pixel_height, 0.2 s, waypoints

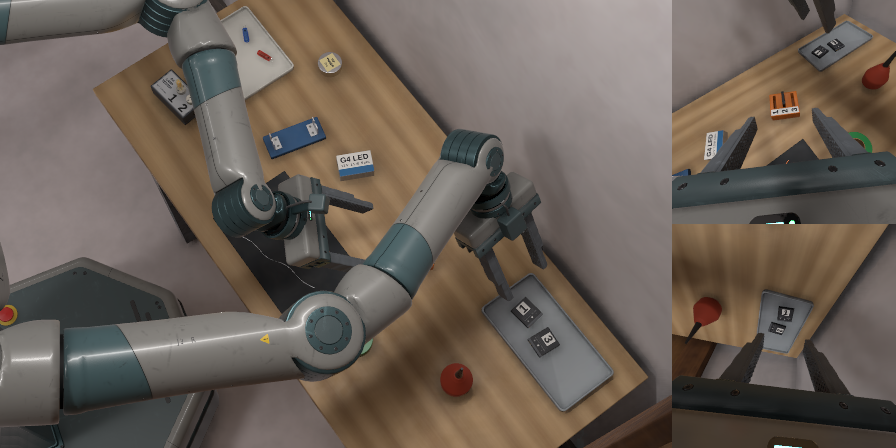R 262 1462 450, 37 84 -40, 74 0 67, 64. L 25 1471 517, 68 73 8, 12 0 -99, 90. Camera 1582, -2 94 34, 100 2 0

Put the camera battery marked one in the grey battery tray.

done
